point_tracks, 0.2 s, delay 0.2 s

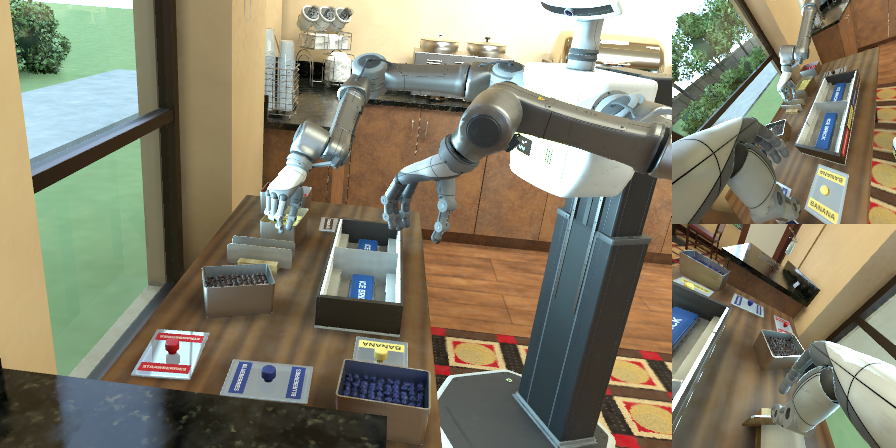R -125 7 1428, -9 95 31, -51 22 -83, 7, tips 16 33 133, 17 67 134, 7 47 79, -11 43 71. L 144 6 989, -7 93 37, 70 31 -64, 57, tips 13 -14 134, 25 -87 136, 7 -87 135, -11 -88 131. Base. Camera 660, 7 -93 -37
0: (287.5, 178.5, 1.391)
1: (287.3, 224.6, 1.439)
2: (280.8, 227.0, 1.417)
3: (0.016, 0.033, 0.133)
4: (0.017, 0.067, 0.134)
5: (0.007, 0.047, 0.079)
6: (-0.011, 0.043, 0.071)
10: (428.1, 158.1, 0.945)
11: (437.7, 233.4, 0.964)
12: (401.8, 219.5, 1.014)
13: (0.013, -0.014, 0.134)
14: (0.025, -0.087, 0.136)
15: (0.007, -0.087, 0.135)
16: (-0.011, -0.088, 0.131)
base: (0.000, 0.000, 0.000)

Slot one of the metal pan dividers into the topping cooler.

0: (271.7, 175.6, 1.423)
1: (270.1, 221.2, 1.467)
2: (266.8, 223.1, 1.449)
3: (0.015, 0.042, 0.132)
4: (0.018, 0.059, 0.133)
5: (0.007, 0.047, 0.078)
6: (-0.011, 0.044, 0.069)
10: (428.2, 158.6, 0.944)
11: (437.8, 233.9, 0.964)
12: (402.0, 219.9, 1.013)
13: (0.012, -0.014, 0.134)
